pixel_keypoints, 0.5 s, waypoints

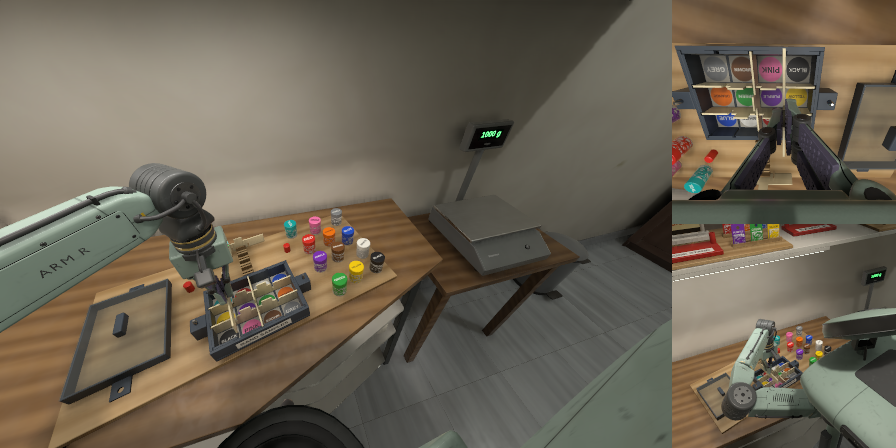R -238 142 477, 0 77 64, -88 31 -37, 2. Base. Camera 1354, 0 -77 -64

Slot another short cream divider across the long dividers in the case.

R374561560396611547389615553
